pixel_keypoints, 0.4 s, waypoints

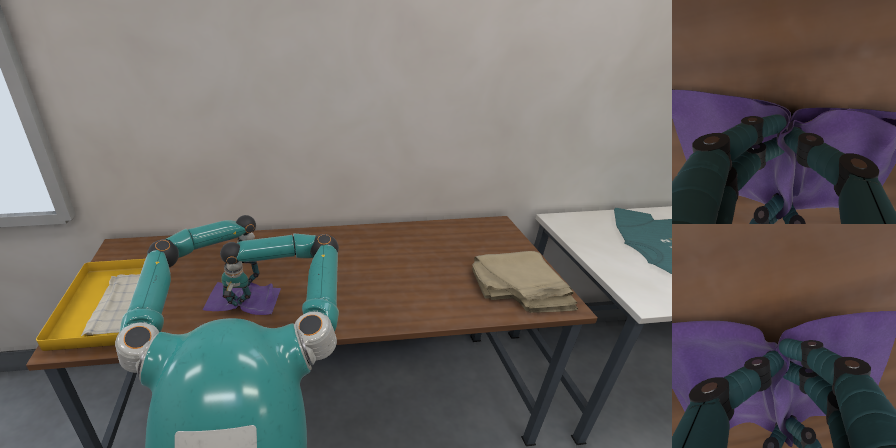R -352 273 1554, -7 76 64, -99 -12 4, 0, tips 0 -8 145, 12 4 146, -12 3 147. L -341 217 1647, -8 91 41, 99 11 -5, 0, tips 0 8 145, 12 -6 146, -12 -5 147. Base. Camera 1877, 0 -85 -52

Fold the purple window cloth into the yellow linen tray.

R397566487403602487398601488t500526485i500482490m500478487 L408529489411572488406571488t500474484i500518491m500522488 B500500500
